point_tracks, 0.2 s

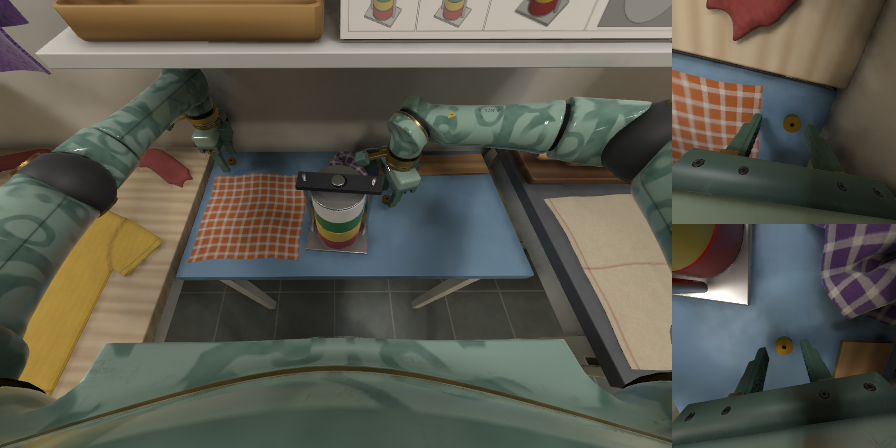R 137 -76 582, 0 48 88, -28 -84 46, 45. L -310 -187 644, 0 49 87, 0 -87 49, 60. Base. Camera 505, 0 -48 -88
0: (399.5, 160.2, 0.477)
1: (392.6, 203.7, 0.567)
2: (382.9, 184.2, 0.597)
10: (206.2, 121.2, 0.539)
11: (230.4, 148.1, 0.663)
12: (223.8, 168.6, 0.624)
base: (0.000, 0.000, 0.000)

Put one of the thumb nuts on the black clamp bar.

0: (398.7, 162.3, 0.483)
1: (392.0, 205.0, 0.573)
2: (382.4, 185.6, 0.603)
10: (207.5, 123.8, 0.544)
11: (231.3, 150.0, 0.669)
12: (224.8, 170.4, 0.630)
base: (0.000, 0.000, 0.001)
